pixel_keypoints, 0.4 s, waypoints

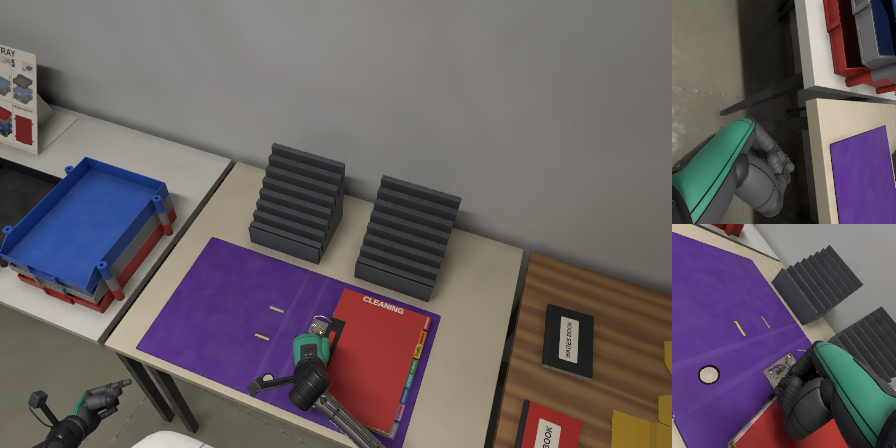R -66 306 1146, 3 52 86, -9 -85 52, 0, tips 21 44 80, 18 46 124, 6 44 74, -10 40 66, -22 39 60. L -478 365 1183, 76 -33 56, 59 -1 -80, 0, tips 21 -44 80, 18 -46 124, 6 -44 74, -10 -40 66, -22 -38 60. Base. Camera 1137, 2 -62 -78

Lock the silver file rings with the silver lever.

R470636499471682490471669492t500501500i500501501m500500500r500500500l500500500 L237778500t500499500i499498501m500500500r500500500l500500501 B500500500
